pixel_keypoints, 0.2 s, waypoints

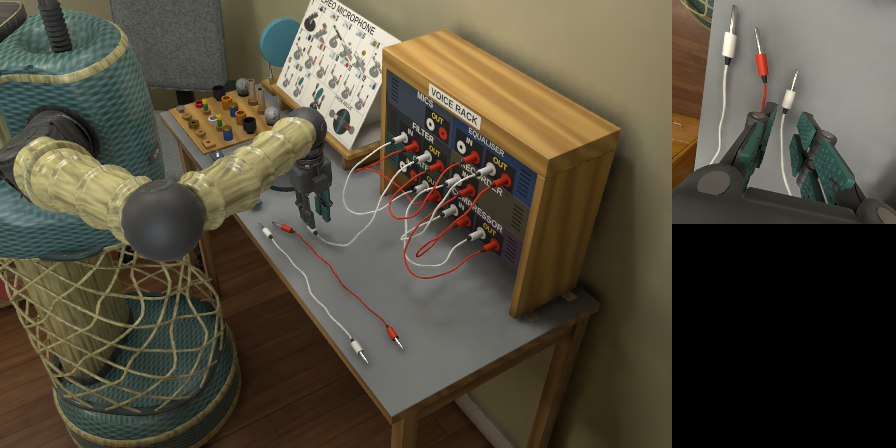R -47 -23 1507, 7 74 67, 85 -40 36, 27. Camera 1827, -3 -76 -65

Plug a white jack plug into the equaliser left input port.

R474425505470494504488482504
